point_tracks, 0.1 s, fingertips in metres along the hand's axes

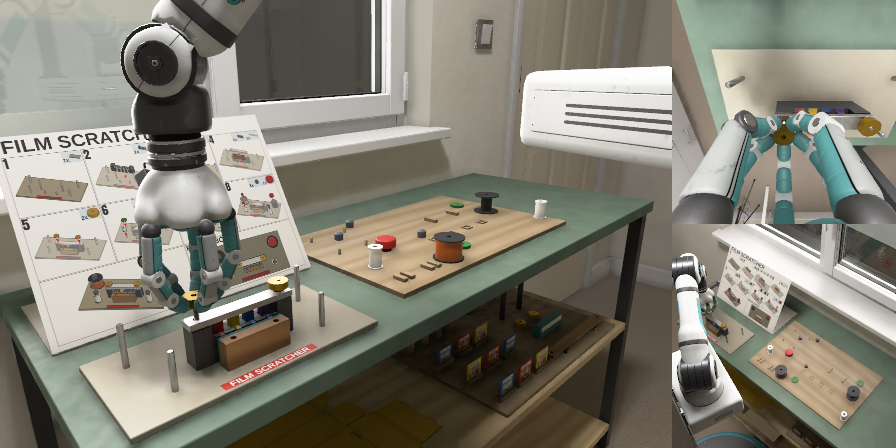R -162 80 576, 3 95 30, 98 4 -21, 20, tips 0 -19 147, 18 -6 147, 11 14 147, -11 14 147, -18 -6 146. Base. Camera 1103, -2 -96 -29
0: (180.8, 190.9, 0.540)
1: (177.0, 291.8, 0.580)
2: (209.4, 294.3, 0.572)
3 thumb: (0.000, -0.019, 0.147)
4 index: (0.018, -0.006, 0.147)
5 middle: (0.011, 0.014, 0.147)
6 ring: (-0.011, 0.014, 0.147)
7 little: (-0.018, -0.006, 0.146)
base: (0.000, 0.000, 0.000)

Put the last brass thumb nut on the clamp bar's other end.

0: (180.3, 194.6, 0.541)
1: (182.3, 295.5, 0.580)
2: (202.9, 297.1, 0.574)
3 thumb: (0.000, -0.006, 0.140)
4 index: (0.002, 0.001, 0.138)
5 middle: (0.003, -0.001, 0.138)
6 ring: (0.000, 0.001, 0.138)
7 little: (-0.005, -0.002, 0.139)
